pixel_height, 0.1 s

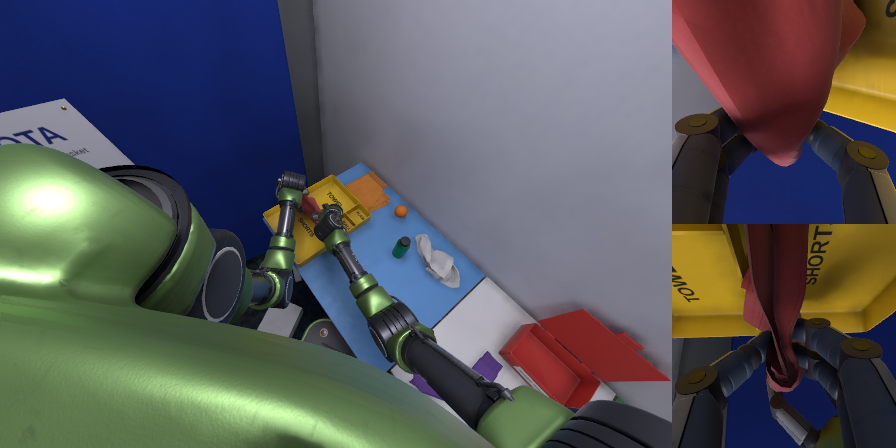R -70 794 502, -44 75 50, -74 2 -68, 2, tips 0 -13 147, 12 6 148, -12 7 148. L -153 795 602, 23 78 59, -82 48 -31, 3, tips 0 10 147, 12 -11 147, -12 -9 148. Base. Camera 933, 0 87 49, 100 0 0

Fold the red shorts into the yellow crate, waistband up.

R316215131501500499498t500528485i500479489m500479489 L298196129500500498497t500485493i500511495m500512495 B500500500
